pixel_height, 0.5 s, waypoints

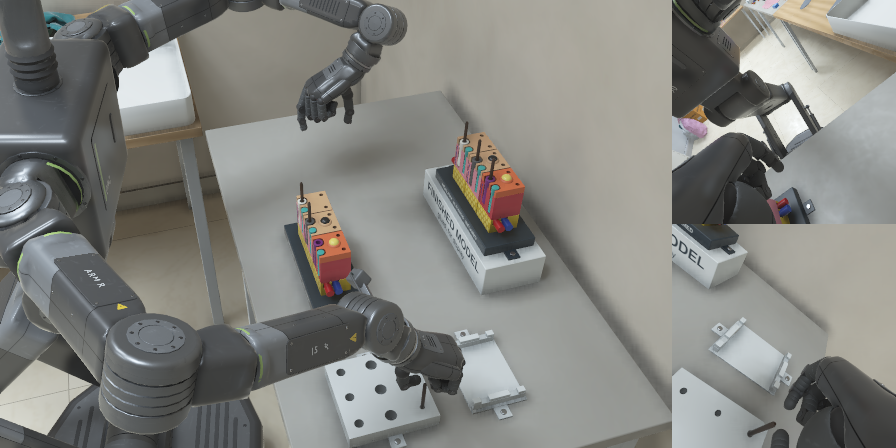R 129 942 665, -1 100 0, 96 1 28, 11, tips 17 28 106, 17 65 108, 6 43 74, -10 40 66, -22 39 60. L -28 833 1195, 0 100 -1, 97 1 26, 49, tips 15 -3 124, 15 -90 125, 6 -44 74, -10 -41 66, -21 -39 59. Base. Camera 1037, -1 68 73, 100 1 0

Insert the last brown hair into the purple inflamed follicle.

R425393067500500500490t500505500i501490500m500500499r500500500l500500500 L325120204500500500501t500501500i500500500m500500500r500500499l500500500 B501500500
